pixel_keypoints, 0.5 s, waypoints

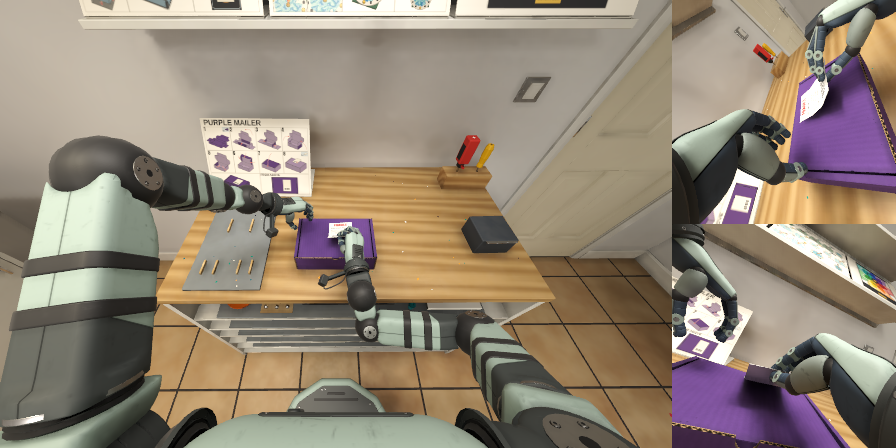R 15 39 680, -36 -20 91, 29 -95 -10, 0, tips 13 35 104, 18 43 105, 4 49 104, -11 54 101. L -105 -6 704, 13 56 82, -79 56 -26, 40, tips 13 -14 104, 18 -66 105, 4 -66 105, -11 -66 102. Base. Head 0 50. Camera 1522, 0 -64 -77

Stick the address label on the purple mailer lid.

R522539500503525500505516500t503507497i499492497m500498500r500501500 L457456509457504505476486508t500500500i500500500m500500500 B500500500 E501500
